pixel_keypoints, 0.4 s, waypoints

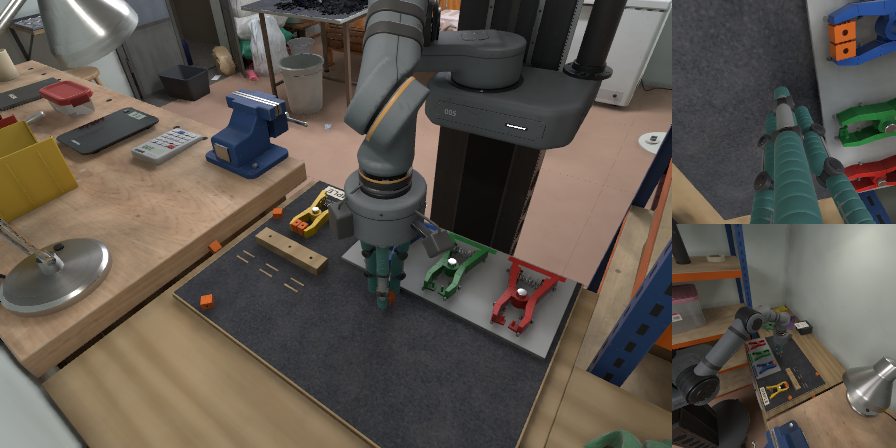R 73 101 618, 7 76 65, 15 -65 75, 21. Base. Camera 529, -7 -76 -65

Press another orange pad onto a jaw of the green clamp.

R590475503583576511583556496 B500500500
